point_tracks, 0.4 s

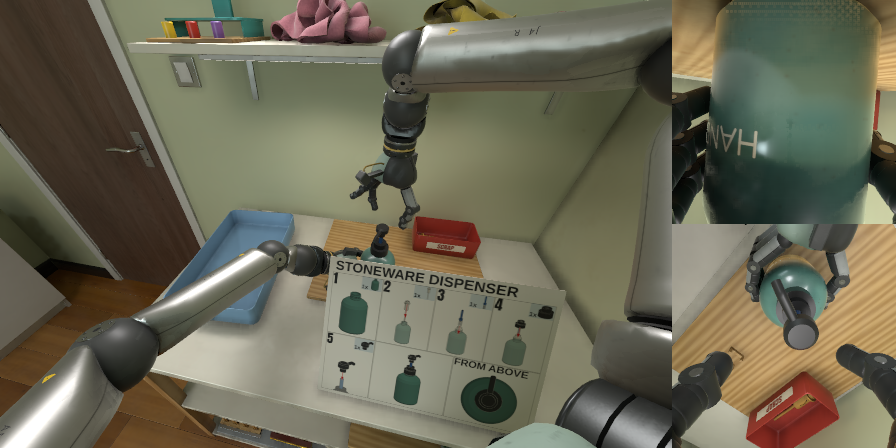R 120 -25 575, 0 77 63, -61 -50 61, 68, tips 0 -44 145, 23 98 133, 0 42 146, -23 101 130. L 116 127 710, 86 18 48, -30 -58 76, 87, tips 0 56 145, 23 -49 146, 0 -49 146, -23 -48 147. Base. Head -20 38. Camera 625, 0 -79 -62
0: (395.2, 163.9, 0.499)
1: (402.3, 221.7, 0.548)
2: (373.8, 203.5, 0.602)
3: (0.000, -0.044, 0.145)
4: (0.023, 0.098, 0.133)
5: (0.000, 0.042, 0.146)
6: (-0.023, 0.101, 0.130)
10: (339.9, 263.5, 0.653)
11: (368.3, 254.9, 0.751)
12: (384.3, 281.9, 0.670)
13: (0.000, 0.056, 0.145)
14: (0.023, -0.049, 0.146)
15: (0.000, -0.049, 0.146)
16: (-0.023, -0.048, 0.147)
base: (0.000, 0.000, 0.000)
head: (-0.350, 0.659)

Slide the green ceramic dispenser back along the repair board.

0: (399.3, 161.8, 0.479)
1: (406.4, 221.2, 0.532)
2: (376.4, 201.6, 0.585)
3: (0.000, -0.045, 0.145)
4: (0.023, 0.100, 0.132)
5: (0.000, 0.043, 0.146)
6: (-0.023, 0.102, 0.129)
10: (339.9, 263.5, 0.653)
11: (369.3, 256.6, 0.746)
12: (383.2, 279.8, 0.676)
13: (0.000, 0.021, 0.141)
14: (0.023, -0.030, 0.145)
15: (0.000, -0.031, 0.145)
16: (-0.023, -0.028, 0.145)
head: (-0.347, 0.661)
